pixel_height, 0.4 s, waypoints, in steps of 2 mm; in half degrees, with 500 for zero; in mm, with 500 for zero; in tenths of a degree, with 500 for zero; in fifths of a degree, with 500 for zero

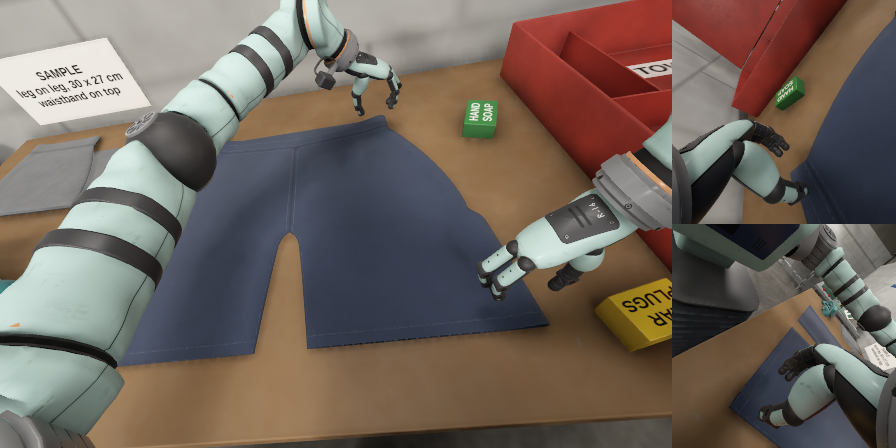R 156 316 154, 0 100 0, -100 0 -4, 46, tips 13 10 105, 18 68 105, 3 69 105. L 30 317 558, -1 99 15, -98 2 -22, 46, tips 12 -10 104, 18 -69 105, 4 -69 105. Base. Head 26 32. Camera 1177, -12 76 64, 99 15 0

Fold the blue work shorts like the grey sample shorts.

R513303407499499500501t499500500i500500500m500499500 L376126407499500500501t500500500i500500500m500500500 B500500500 E500500
